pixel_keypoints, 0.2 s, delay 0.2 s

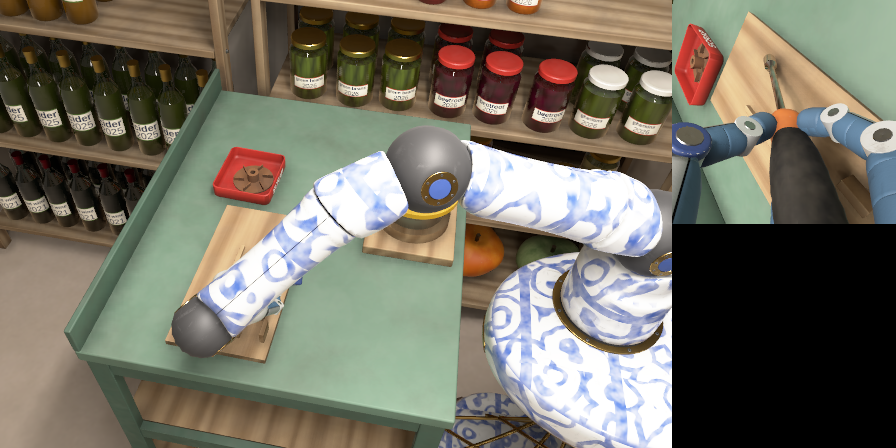R -125 92 979, 14 -13 98, -15 98 15, 19, tips 0 -14 145, 17 9 145, -16 10 146. Base. Camera 879, 3 -68 -73

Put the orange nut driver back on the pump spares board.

R403640542425600539423620536t501504498i477493488m525493486 B500500500
